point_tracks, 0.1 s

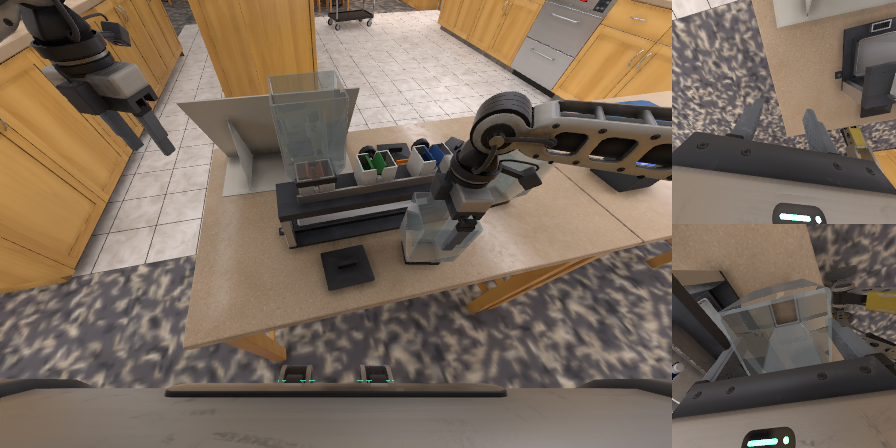R 214 -8 461, 0 58 81, -1 81 -58, 110. L -330 -141 397, 0 58 82, 98 18 -13, 56. Base. Head 0 54. Camera 1292, 0 -58 -81
0: (466.8, 175.0, 0.363)
1: (431.5, 195.6, 0.499)
2: (448.0, 246.6, 0.423)
10: (88.0, 65.6, 0.300)
11: (167.9, 146.4, 0.392)
12: (130.5, 140.7, 0.402)
base: (0.000, 0.000, 0.000)
head: (0.000, 0.950)

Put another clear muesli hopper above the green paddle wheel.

0: (467.7, 175.0, 0.363)
1: (433.3, 200.0, 0.491)
2: (446.1, 240.7, 0.431)
10: (88.3, 65.6, 0.300)
11: (168.1, 146.4, 0.392)
12: (130.7, 140.7, 0.402)
